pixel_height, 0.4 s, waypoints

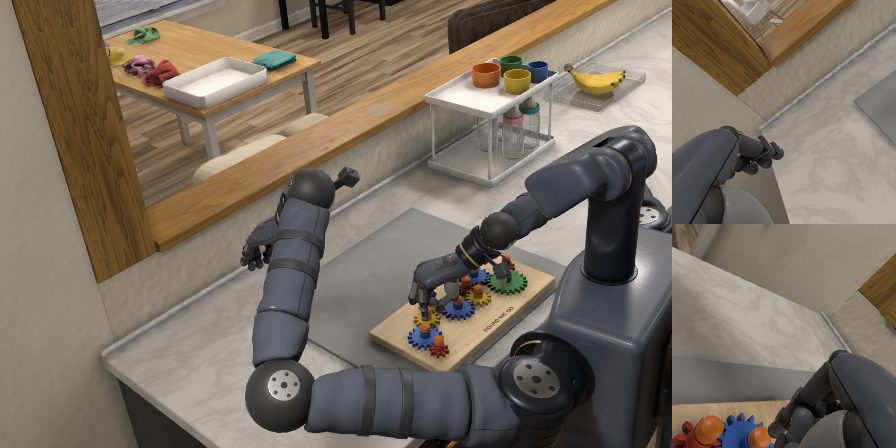R 81 1022 1306, -26 97 -3, -96 -26 -12, 0, tips 21 44 80, 17 48 125, 6 43 75, -10 40 67, -22 39 60. L -160 789 1158, 0 100 0, 72 0 -69, 96, tips 15 12 123, 21 -106 124, 4 -106 125, -13 -107 122, -28 -104 102. Base. Camera 1109, -5 52 85, 100 10 0

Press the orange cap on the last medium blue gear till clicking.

R427323064500500500500t500500500i499500500m500500501r500500500l500500500 L286270320 B500500500
